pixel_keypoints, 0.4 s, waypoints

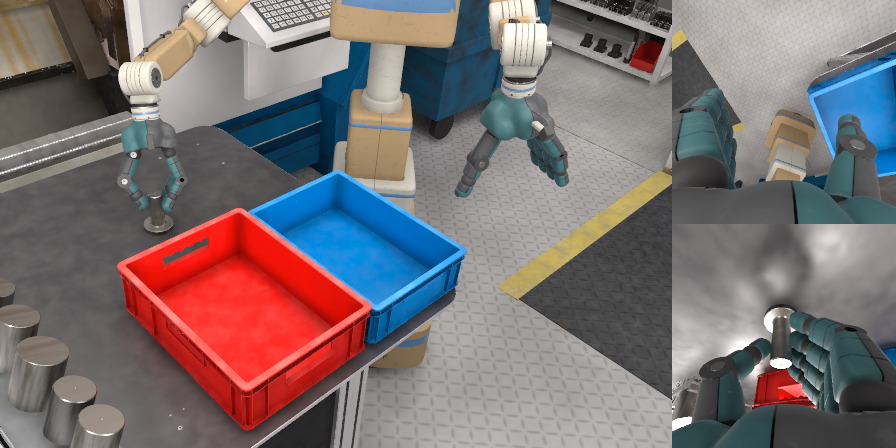R -407 -61 1536, 5 96 29, 95 -14 28, 25, tips 0 -33 180, 43 18 184, 14 18 184, -14 18 184, -43 18 184. L 337 -96 1320, 6 80 60, -95 24 -22, 156, tips 0 97 180, 43 -93 183, 14 -93 183, -14 -93 183, -43 -93 183. Camera 990, 7 -79 -61

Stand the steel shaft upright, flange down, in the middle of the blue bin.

R314379498314458500327456497t500523492i500488496m500488496r500488496l500488496 L676344500
